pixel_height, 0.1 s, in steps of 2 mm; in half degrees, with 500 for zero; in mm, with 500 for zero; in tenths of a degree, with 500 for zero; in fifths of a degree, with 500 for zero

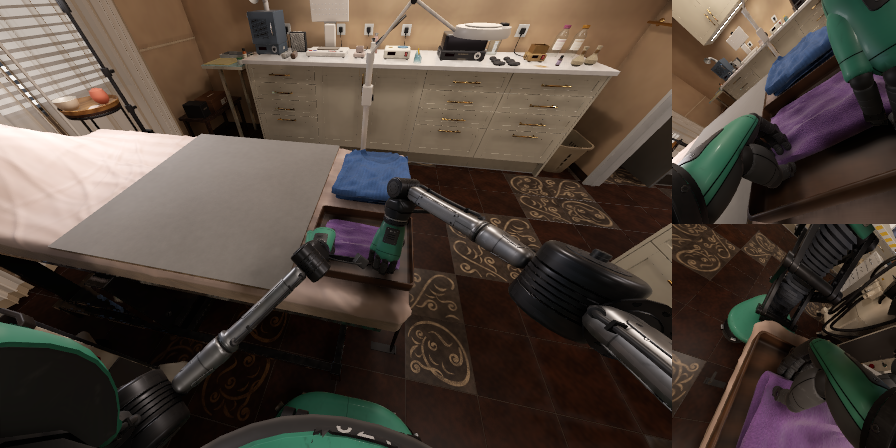R 145 541 356, 7 99 15, -38 16 -91, 19, tips 14 30 124, 21 64 125, 4 64 125, -13 64 121, -27 65 109. L -28 539 397, 2 97 24, -9 24 -97, 19, tips 15 -30 125, 21 -63 125, 4 -64 125, -13 -63 122, -27 -65 109. Base. Head 10 42. Camera 1343, -1 73 69, 100 1 0

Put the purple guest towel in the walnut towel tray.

R388262401496500502507t500493500i500503500m500503500r500503500l500503500 L328251402495500500507t500503500i500494500m500495500r500497500l500497500 B500500500
